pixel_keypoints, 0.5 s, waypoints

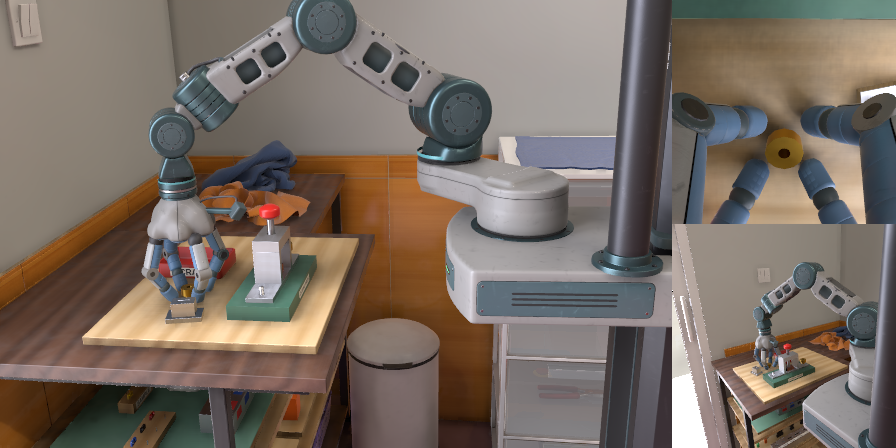R -244 105 1208, 4 95 32, -81 22 -55, 41, tips 0 -30 157, 30 0 157, 0 30 157, -30 0 157. Base. Camera 502, -4 -95 -31

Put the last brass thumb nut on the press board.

R351423507t500500501i501500500m500500500r500500500 B500500500
